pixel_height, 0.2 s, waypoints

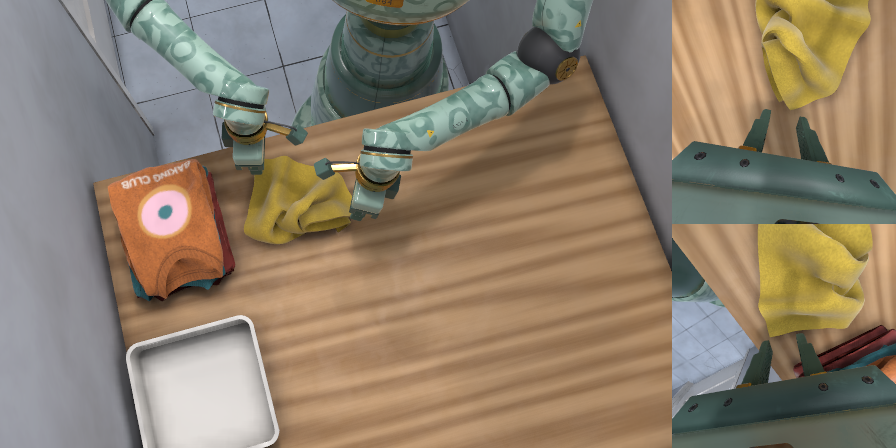R -157 1223 439, 0 100 -7, 0 -7 -100, 35. L 28 1215 353, -18 98 -11, 19 15 97, 37. Base. Camera 1302, -1 97 25, 100 1 0

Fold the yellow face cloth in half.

R256159066500500500500 L359204075499500500500 B500500499
